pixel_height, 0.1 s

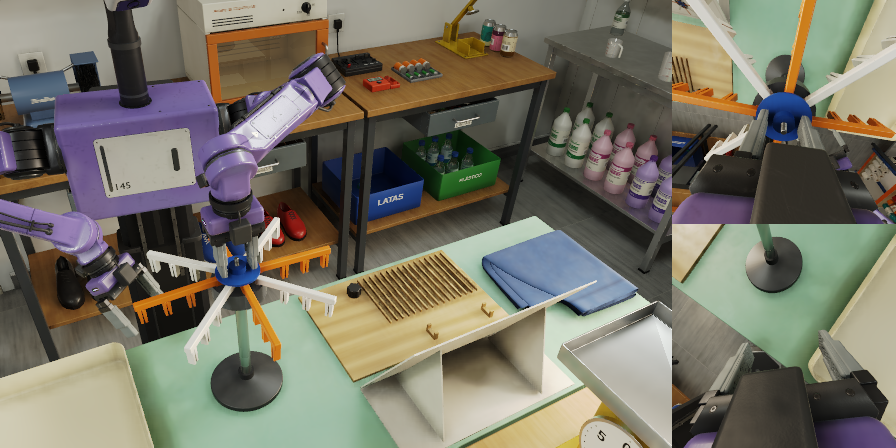R -362 875 848, 53 83 -17, -32 1 -95, 94. L -151 679 783, 0 100 0, -88 0 -47, 44. Base. Camera 1006, 2 60 80, 100 -3 0

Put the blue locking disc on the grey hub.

R144312130 L236263326500500500502 B500500500
